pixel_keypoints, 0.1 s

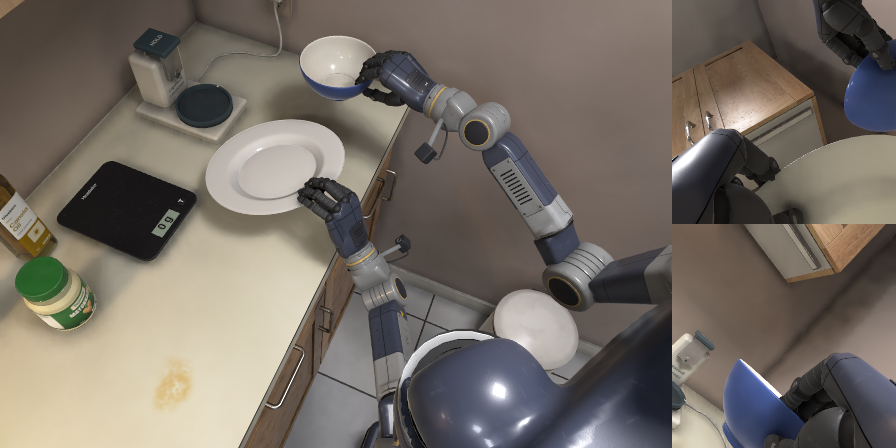R 54 -254 921, -58 -13 80, -53 -69 -49, 4, tips 15 35 124, 21 55 125, 4 52 124, -12 56 122, -27 62 109. L -41 -68 900, -75 -57 34, -14 63 77, 0, tips 17 -36 123, 21 -51 125, 7 -50 124, -13 -49 122, -27 -51 109. Camera 837, 5 -54 -84

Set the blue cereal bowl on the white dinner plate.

R574284498531300497526287500t500528487i499487495m501495498r501496498l501498499 L531477534485423535486413535t501467484i498523486m498510494r501505497l503503499
